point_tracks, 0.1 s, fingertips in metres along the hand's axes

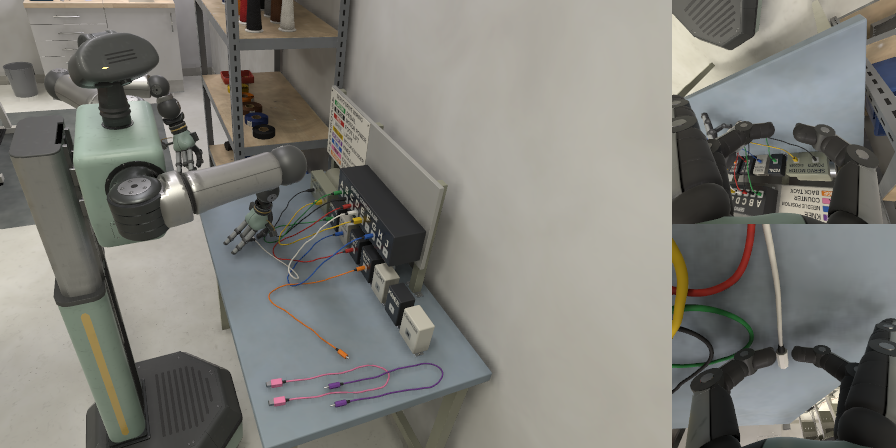R -285 54 1608, -29 69 66, -72 30 -63, 15, tips 0 -17 129, 23 99 132, 0 15 131, -23 101 131. L -509 -203 1691, 29 85 44, 14 -50 86, 18, tips 0 19 129, 23 -101 131, 0 -17 130, -23 -96 135. Base. Camera 1020, 8 -81 -59
0: (259.8, 214.4, 1.528)
1: (257.5, 236.8, 1.619)
2: (249.2, 240.0, 1.597)
3 thumb: (0.000, -0.017, 0.129)
4 index: (0.023, 0.099, 0.132)
5 middle: (0.000, 0.015, 0.131)
6 ring: (-0.023, 0.101, 0.131)
10: (182.3, 137.5, 1.638)
11: (198.6, 165.9, 1.707)
12: (194.5, 170.0, 1.675)
13 thumb: (0.000, 0.019, 0.129)
14 index: (0.023, -0.101, 0.131)
15 middle: (0.000, -0.017, 0.130)
16 ring: (-0.023, -0.096, 0.135)
base: (0.000, 0.000, 0.000)

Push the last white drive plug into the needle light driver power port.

0: (259.7, 215.5, 1.532)
1: (257.5, 237.8, 1.623)
2: (249.1, 241.1, 1.600)
4 index: (0.023, 0.103, 0.128)
6 ring: (-0.023, 0.103, 0.129)
13 thumb: (0.000, 0.018, 0.128)
14 index: (0.023, -0.103, 0.128)
15 middle: (0.000, -0.017, 0.131)
16 ring: (-0.023, -0.101, 0.131)
